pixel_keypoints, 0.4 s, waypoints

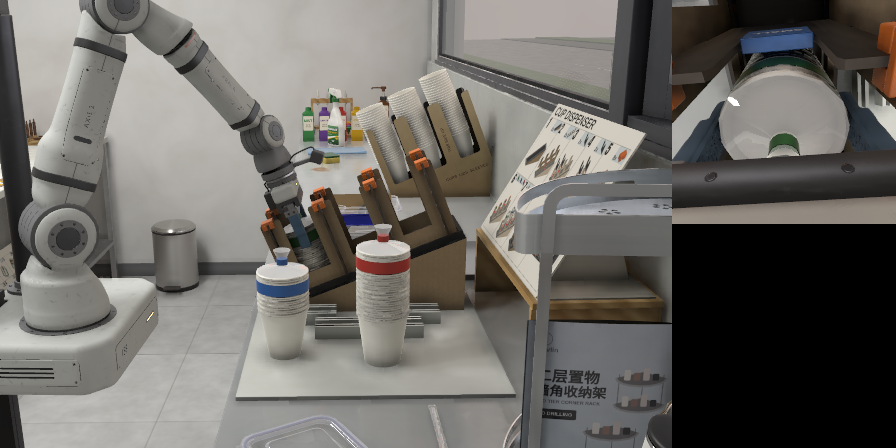R -62 23 1528, 38 89 25, 0 27 -96, 88. Camera 573, -1 -96 -26

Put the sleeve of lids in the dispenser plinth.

R446438499470503504468529494
